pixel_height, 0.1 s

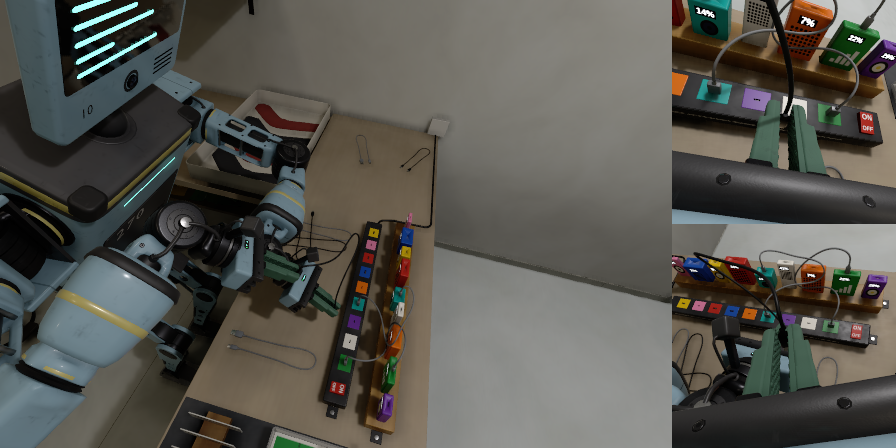R -38 486 320, 78 62 10, 15 -3 -99, 9. L 55 667 346, 79 54 -30, -30 -9 -95, 9. Base. Camera 767, 7 73 68, 100 -9 0

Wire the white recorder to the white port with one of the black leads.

R293298241501513489491 L343304120503497500491 B500500500
